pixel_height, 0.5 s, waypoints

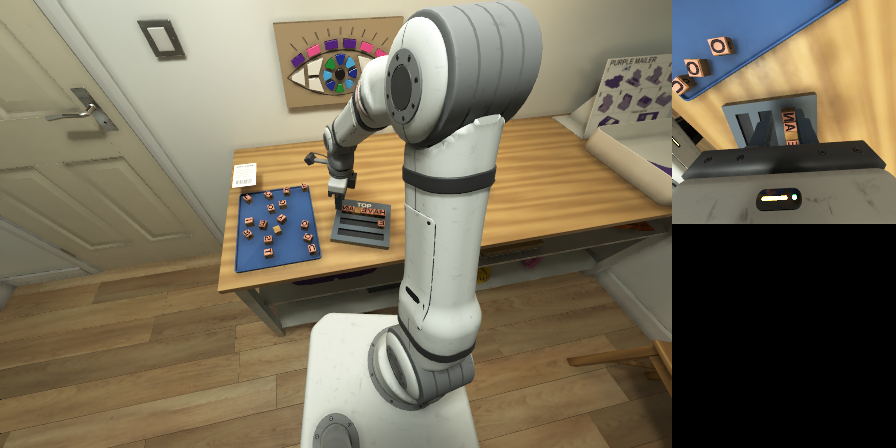R 13 550 496, 1 100 0, 21 -1 98, 32. Camera 620, 0 80 59, 100 0 0

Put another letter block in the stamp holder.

R279209067500544501497
